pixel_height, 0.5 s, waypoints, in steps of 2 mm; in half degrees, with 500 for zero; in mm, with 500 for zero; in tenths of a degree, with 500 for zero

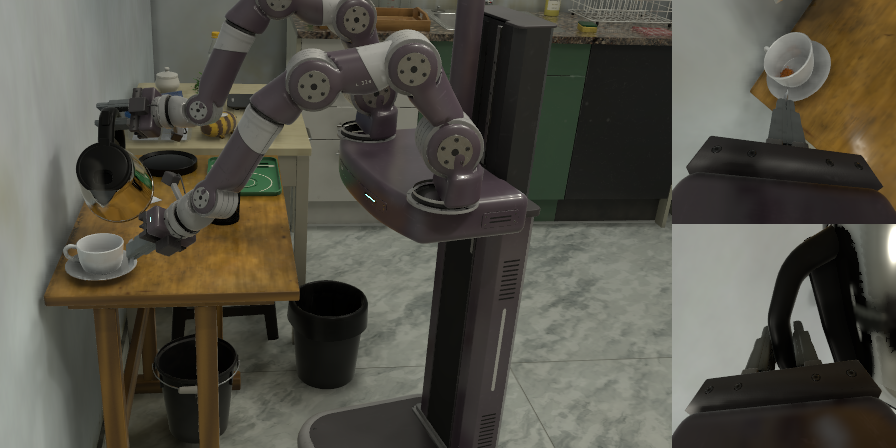R -469 498 1603, -98 15 16, 2 77 -63, 28. L -353 677 1336, -74 62 28, 66 54 53, 0. Base. Camera 1512, 2 41 91, 100 -4 0

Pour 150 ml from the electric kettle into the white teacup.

R102115508506500501472 L134249418 B500500500
